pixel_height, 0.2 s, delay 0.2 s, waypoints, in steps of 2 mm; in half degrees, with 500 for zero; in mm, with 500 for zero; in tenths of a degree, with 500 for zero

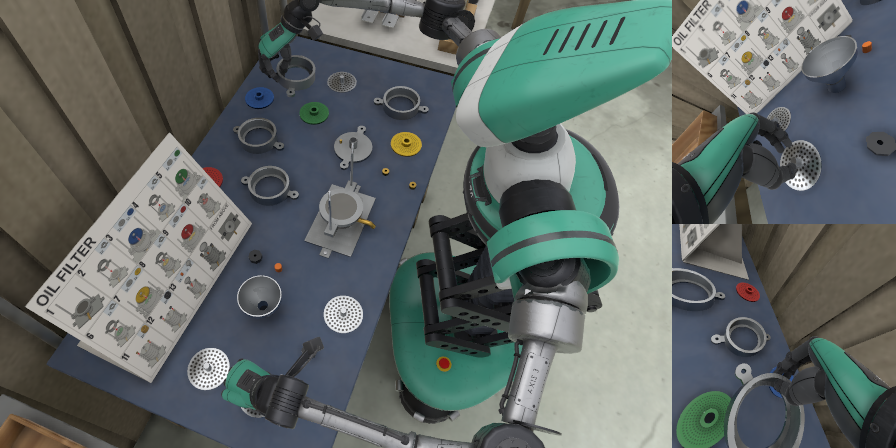R -158 907 1022, 2 100 1, -94 2 -35, 0, tips 15 39 124, 24 53 125, 7 54 125, -10 41 57, -22 41 52. L -159 977 228, 0 100 0, 85 0 -53, 24, tips 15 -27 124, 24 -67 126, 6 -66 125, -10 -40 66, -21 -39 59. Base. Camera 1810, 0 85 52, 100 1 0

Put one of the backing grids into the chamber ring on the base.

R282083478499499500500t507542474i494478488m497479487r499501499l500500500 L256386417500499500501t500501500i500500500m500499500r500500501l500500500 B500500500
